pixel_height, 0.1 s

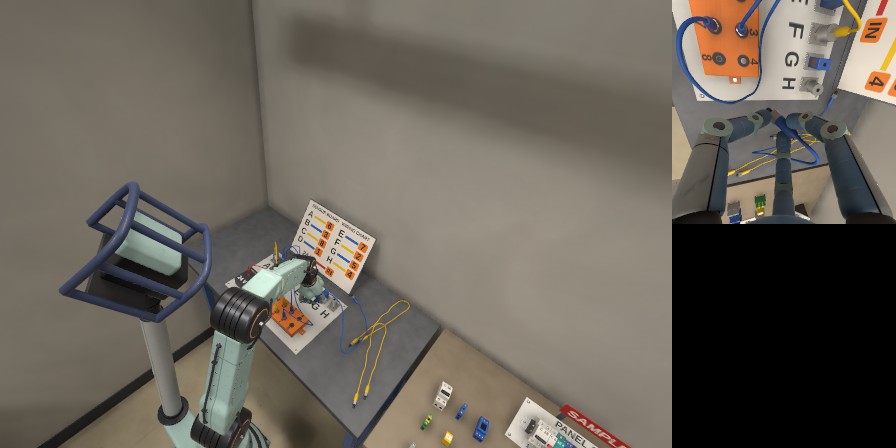R -5 1007 750, 20 96 21, 89 -26 38, 19, tips 0 -25 147, 12 5 146, -14 7 146. Base. Camera 1191, 5 64 77, 100 -7 0

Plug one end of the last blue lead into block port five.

R303292184505496489485i492500497m508499497 B500500500
